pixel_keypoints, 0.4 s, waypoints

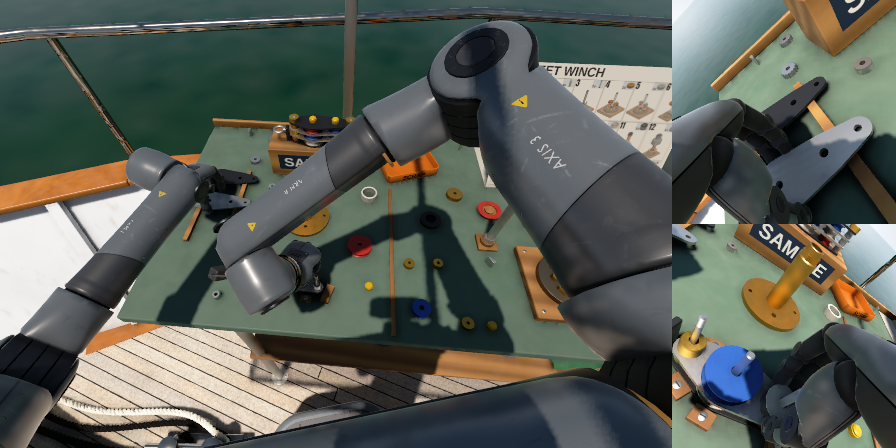R -77 109 625, 0 58 81, 36 -76 55, 30, tips 17 22 123, 25 68 124, 6 70 124, -14 43 57. L -313 -65 774, -3 59 80, -8 80 -59, 52, tips 17 -11 124, 26 -78 124, 6 -81 124, -13 -42 57. Base. Head -10 54. Camera 609, 0 -59 -81

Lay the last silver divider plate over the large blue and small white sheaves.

R455531500456595497468560502t500497500i500504500m500504500r500500500 L362408500374474505381449494t501480497i499509499m500511498r500501500 B500500500
